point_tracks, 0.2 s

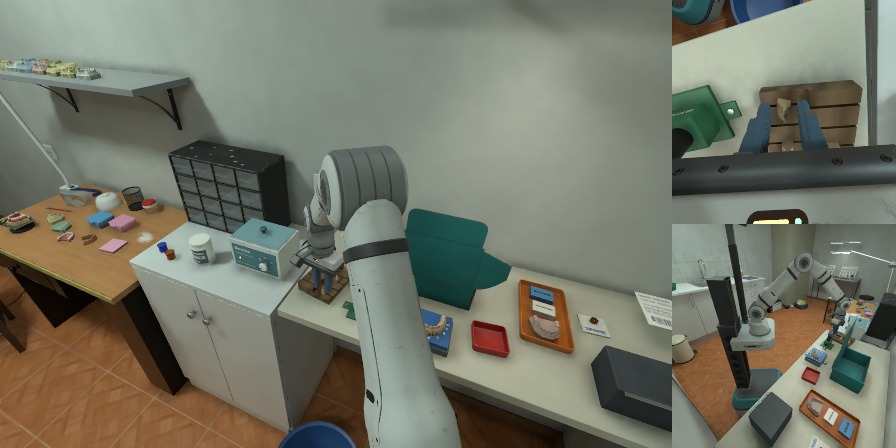R -36 170 887, 1 83 55, -83 -30 47, 26. Base. Camera 692, 0 -83 -56
0: (320.5, 250.1, 0.821)
1: (328.8, 287.4, 0.876)
2: (315.3, 280.8, 0.898)
base: (0.000, 0.000, 0.000)

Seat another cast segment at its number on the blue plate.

0: (320.8, 255.3, 0.830)
1: (329.0, 291.8, 0.886)
2: (315.7, 285.2, 0.907)
